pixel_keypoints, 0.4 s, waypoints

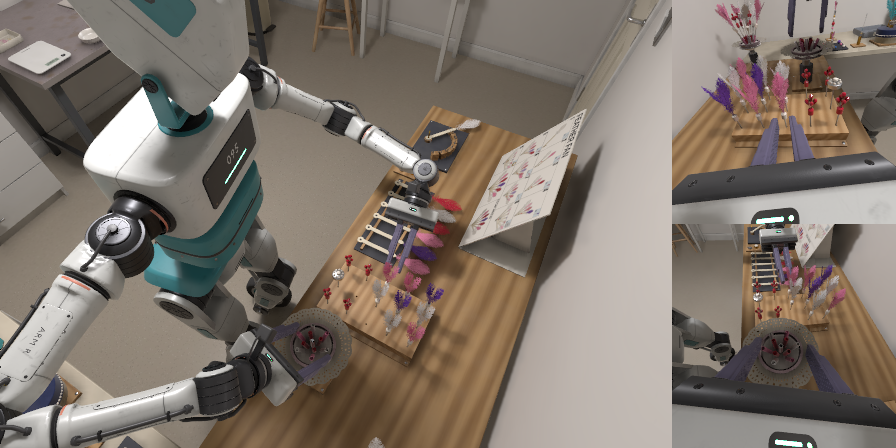R -57 248 837, 46 0 89, 71 60 -37, 83. L 147 109 1041, -34 94 -8, -92 -32 23, 20. Base. Camera 1006, -1 -58 -82

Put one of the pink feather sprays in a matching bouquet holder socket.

R425729500462685476473715502 L570502501548563501563571501 B500500500
